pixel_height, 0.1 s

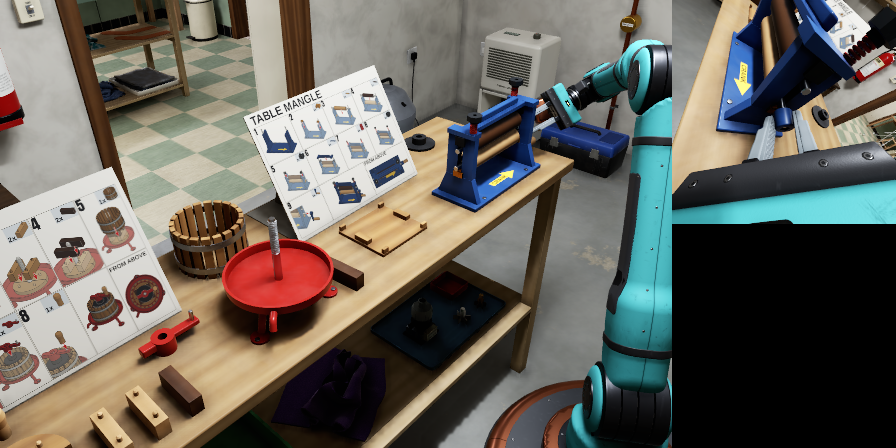R 479 667 1453, -89 38 -26, -46 -75 47, 25. Base. Camera 765, -2 55 84, 100 4 0

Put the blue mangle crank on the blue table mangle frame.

R528124099500500500475 B500500500
